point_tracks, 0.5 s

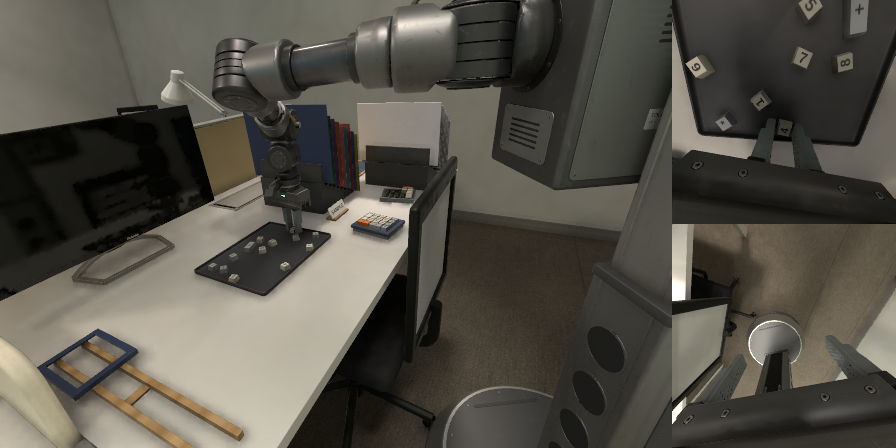R 597 -262 799, 6 90 43, 100 -9 4, 110. L -120 11 954, 7 90 44, -80 -21 56, 24. Camera 1184, -6 -90 -43
0: (597.7, 58.5, 0.747)
1: (557.5, 116.2, 0.797)
2: (609.8, 112.0, 0.802)
10: (287.7, 187.1, 0.901)
11: (287.5, 225.0, 0.966)
12: (298.7, 228.4, 0.941)

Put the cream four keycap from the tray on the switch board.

10: (287.3, 181.0, 0.893)
11: (288.3, 219.9, 0.955)
12: (297.2, 222.6, 0.935)
